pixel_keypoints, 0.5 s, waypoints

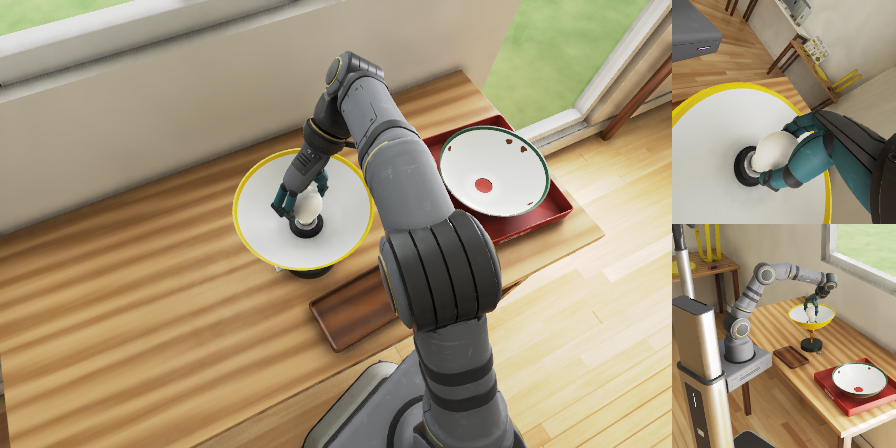R -51 -35 685, -1 47 88, -78 55 -30, 52, tips 13 8 105, 20 72 105, 5 73 105. Base. Camera 797, 1 -47 -88

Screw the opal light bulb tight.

R464401500482479475454456525t500516498i499490499m500490499 B501500500
